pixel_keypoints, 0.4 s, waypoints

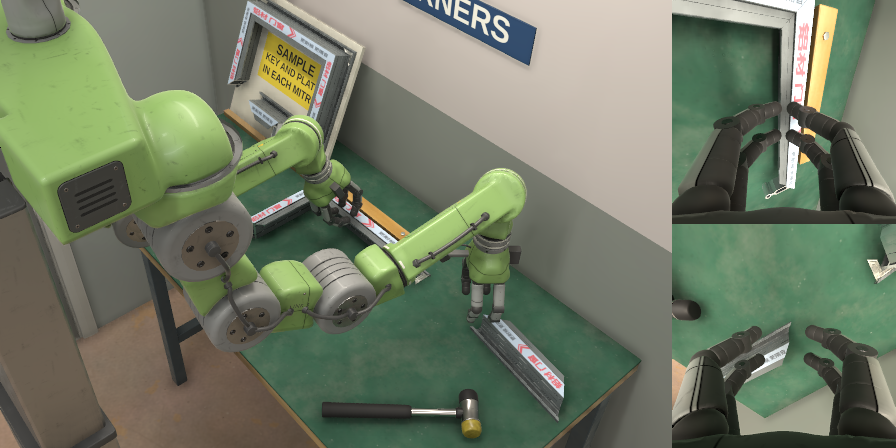R 256 139 1367, 0 73 68, -2 -68 73, 48, tips 19 -32 147, 18 32 146, -18 32 147, -18 -32 146. L 16 -27 1573, 33 48 81, 70 -71 14, 5, tips 19 10 146, 18 -10 146, -18 -10 146, -18 10 146. Base. Camera 1119, 0 -73 -68

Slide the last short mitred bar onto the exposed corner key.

R668562485655655485661611486t500500500i500500500m500500500r500500500 L487433500512470500501486500t500500500i500500500m500500500r500500500 B500500500
